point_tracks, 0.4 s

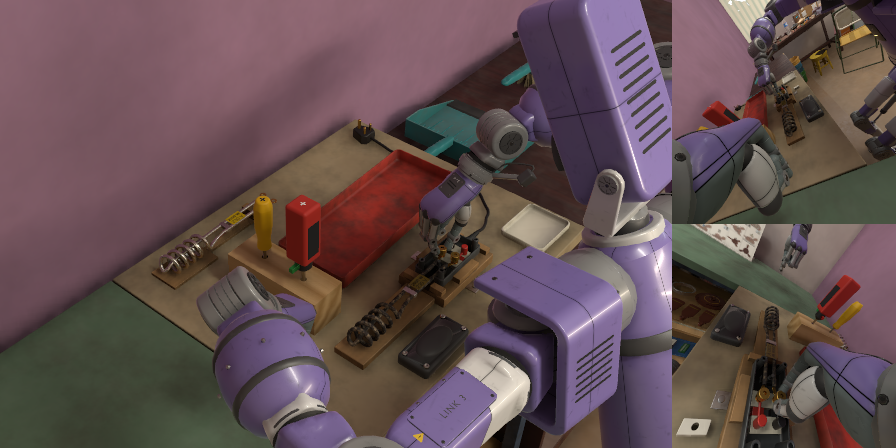R 186 39 1557, -2 77 64, -88 28 -37, 1, tips 15 35 124, 16 60 125, 6 44 72, -10 40 64. L -60 191 1241, -2 77 64, -49 55 -68, 0, tips 21 -44 80, 17 -46 124, 6 -44 75, -10 -40 66. Base. Camera 1926, 2 -77 -64
0: (448.6, 190.8, 1.480)
1: (446.6, 243.4, 1.561)
2: (436.4, 247.0, 1.553)
3: (0.015, 0.035, 0.124)
4: (0.016, 0.060, 0.125)
5: (0.006, 0.044, 0.072)
6: (-0.010, 0.040, 0.064)
10: (291.4, 299.0, 1.165)
11: (288.2, 365.3, 1.235)
12: (295.7, 355.9, 1.248)
13: (0.021, -0.044, 0.080)
14: (0.017, -0.046, 0.124)
15: (0.006, -0.044, 0.075)
16: (-0.010, -0.040, 0.066)
base: (0.000, 0.000, 0.000)

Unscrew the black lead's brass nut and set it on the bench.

0: (448.7, 190.8, 1.480)
1: (446.1, 243.3, 1.561)
2: (437.0, 247.2, 1.553)
3: (0.016, 0.052, 0.118)
4: (0.018, 0.043, 0.119)
5: (0.006, 0.044, 0.067)
6: (-0.010, 0.040, 0.060)
10: (291.4, 298.9, 1.165)
11: (288.3, 365.1, 1.235)
12: (295.8, 355.7, 1.248)
14: (0.017, -0.047, 0.125)
16: (-0.010, -0.040, 0.067)
